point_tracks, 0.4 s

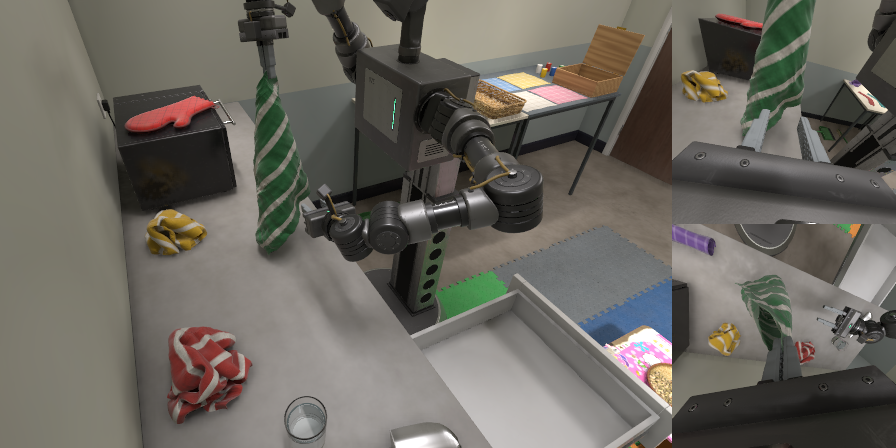R -160 -364 959, 9 89 44, 84 17 -51, 2. L -53 -43 973, -41 -34 84, 90 -27 33, 40. Camera 1739, 0 -78 -63
0: (260.1, 16.6, 0.905)
1: (265.1, 72.5, 0.964)
2: (272.0, 72.3, 0.953)
10: (333.5, 221.9, 0.872)
11: (324.6, 202.2, 0.983)
12: (302.1, 208.4, 0.964)

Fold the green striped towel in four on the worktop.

0: (259.2, 16.3, 0.906)
1: (265.7, 71.9, 0.967)
2: (270.1, 72.1, 0.953)
10: (333.6, 221.9, 0.872)
11: (324.7, 202.2, 0.983)
12: (302.2, 208.4, 0.963)
